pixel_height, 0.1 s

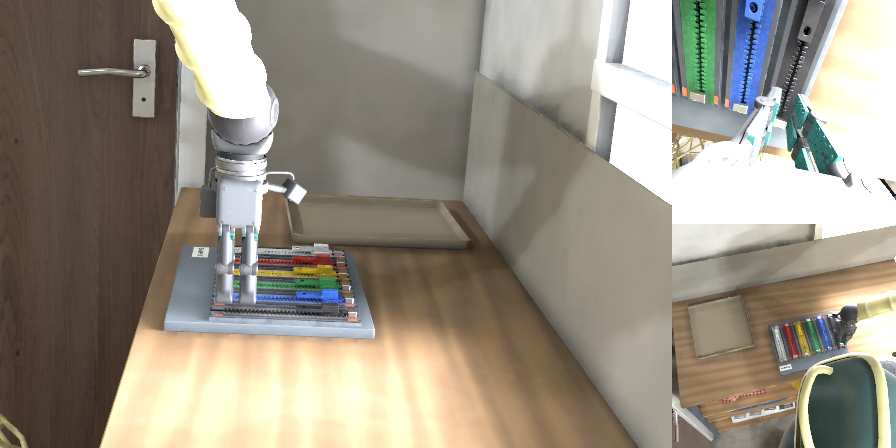R -100 455 1377, 0 100 1, 6 1 -100, 19. Base. Camera 509, 2 26 97, 100 -6 0

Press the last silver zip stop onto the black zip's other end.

R235285055500500500481 B500500500
